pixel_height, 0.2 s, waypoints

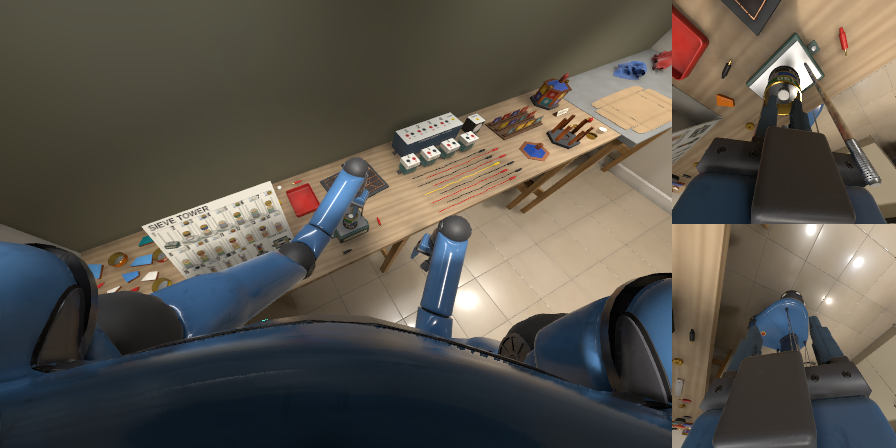R 309 741 270, 0 100 0, 88 0 -47, 69. L 60 728 463, 0 100 0, 90 0 -44, 21. Base. Camera 883, 0 87 48, 100 0 0

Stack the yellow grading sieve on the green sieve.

R424258142 L353206187500500500500 B500500500
